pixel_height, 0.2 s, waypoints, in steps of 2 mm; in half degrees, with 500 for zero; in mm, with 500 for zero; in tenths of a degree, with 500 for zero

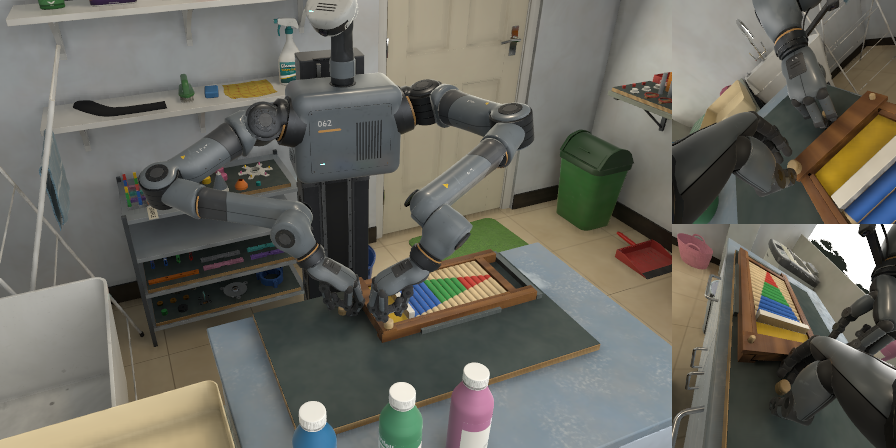R -8 834 1019, 0 100 -1, 96 0 -28, 29, tips 17 23 123, 26 69 125, 6 70 124, -13 41 66. L 95 775 928, -1 100 -1, 98 1 22, 16, tips 17 -30 123, 25 -64 124, 6 -63 125, -13 -40 67. Base. Camera 1748, -1 52 86, 100 2 0

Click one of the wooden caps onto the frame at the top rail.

R340305457500500500501t500500500i500501500m500500500r500500500 L390310486500500500494t500497500i500504500m500505500r500500500 B500500500
